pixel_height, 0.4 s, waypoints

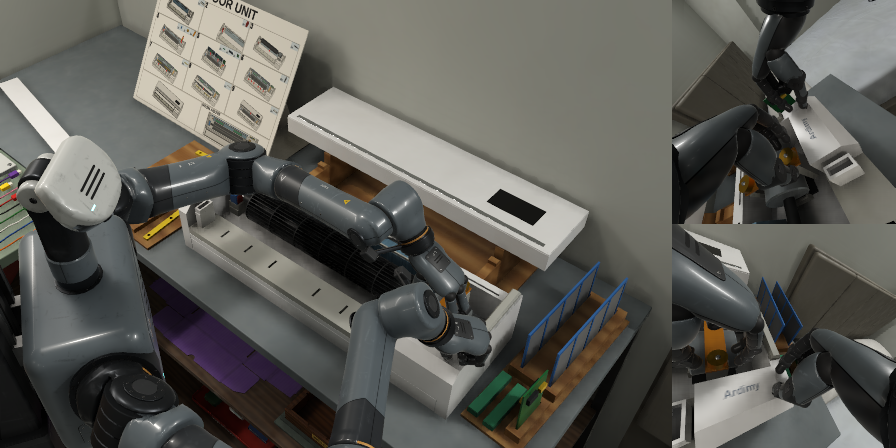R 210 1019 739, -2 99 17, 99 1 10, 4, tips 17 31 124, 25 61 125, 6 44 75, -13 40 67. L 183 1021 831, 3 100 1, -80 2 60, 36, tips 17 -21 124, 26 -73 125, 6 -72 125, -13 -40 66. Base. Camera 1165, 0 69 72, 100 0 0

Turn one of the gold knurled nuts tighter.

R456354138500500500502t500498500i500501500m500500500r500500500 L436311143500500500483t500492500i499513500m500508500r500500500 B500500500
